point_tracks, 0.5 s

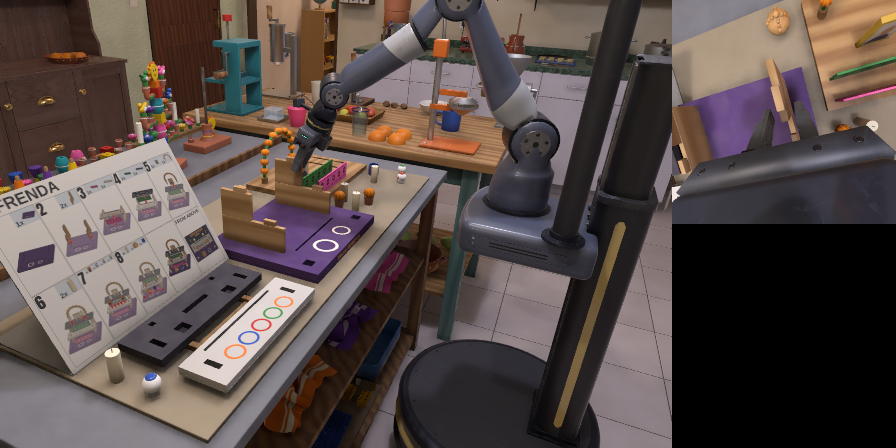R -97 -156 1319, -42 73 55, 41 -39 83, 32. Base. Camera 595, 4 -90 -44
0: (316.3, 125.9, 1.253)
1: (293.6, 166.8, 1.297)
2: (302.9, 161.1, 1.340)
base: (0.000, 0.000, 0.000)

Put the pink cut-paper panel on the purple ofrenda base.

0: (324.2, 112.3, 1.255)
1: (303.3, 155.8, 1.290)
2: (309.3, 150.0, 1.336)
